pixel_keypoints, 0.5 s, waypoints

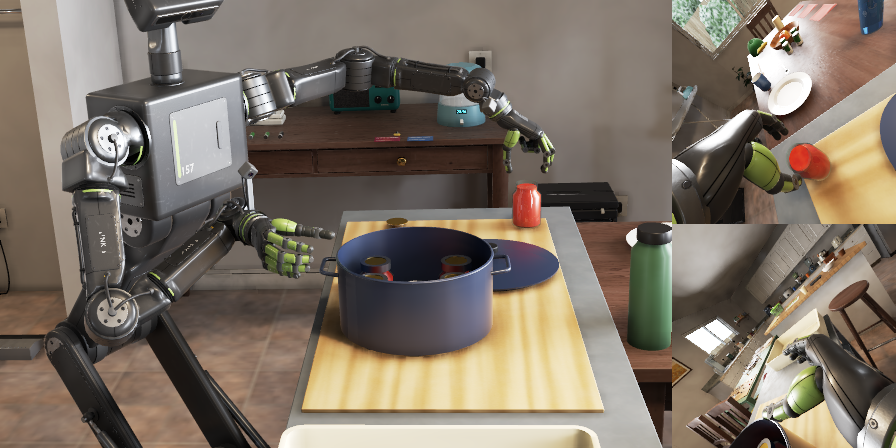R -34 33 1762, 94 14 -31, -34 27 -90, 86, tips 15 -4 124, 21 97 125, 4 97 125, -13 98 121, -28 98 106. L 442 -132 2397, 7 94 33, -99 3 12, 64, tips 15 -7 124, 24 -86 125, 6 -86 125, -10 -40 66, -21 -39 60. Base. Camera 1634, -5 -94 -33

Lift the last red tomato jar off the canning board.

R415512500491513501467542499t500500500m500500500r500500500l500500500 L689366506669441505708440505t500500500i500500500m500500500r500500500l501500500 B500500500
